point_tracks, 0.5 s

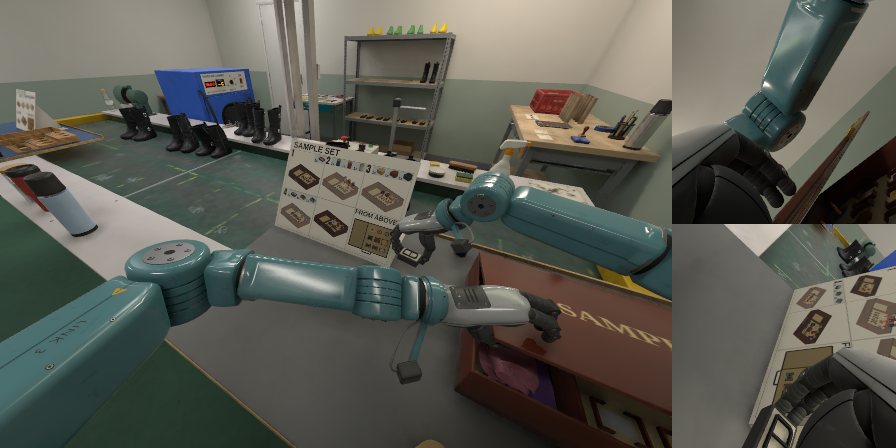R 182 73 550, 7 78 63, -74 -38 55, 45, tips 15 17 124, 21 76 125, 4 78 125. L 269 162 322, 73 58 36, -68 55 49, 36, tips 15 -22 124, 21 -73 125, 4 -73 125. Base. Head 0 37. Camera 490, 0 -80 -60
0: (416.7, 213.6, 0.475)
1: (421.9, 259.0, 0.532)
2: (397.2, 247.0, 0.568)
3: (0.015, 0.017, 0.124)
4: (0.021, 0.076, 0.125)
5: (0.004, 0.078, 0.125)
10: (480.6, 297.4, 0.279)
11: (501.9, 341.5, 0.336)
12: (544.2, 329.8, 0.308)
13: (0.015, -0.022, 0.124)
14: (0.021, -0.073, 0.125)
15: (0.004, -0.073, 0.125)
base: (0.000, 0.000, 0.000)
head: (0.001, 0.649)

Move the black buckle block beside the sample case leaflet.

0: (403.7, 226.3, 0.486)
1: (407.6, 267.2, 0.549)
2: (388.8, 258.6, 0.575)
3: (0.016, 0.032, 0.122)
4: (0.020, 0.067, 0.124)
5: (0.004, 0.073, 0.125)
10: (481.1, 297.2, 0.279)
11: (502.6, 341.3, 0.335)
12: (544.1, 329.9, 0.308)
13: (0.016, -0.023, 0.125)
base: (0.000, 0.000, 0.001)
head: (0.003, 0.648)
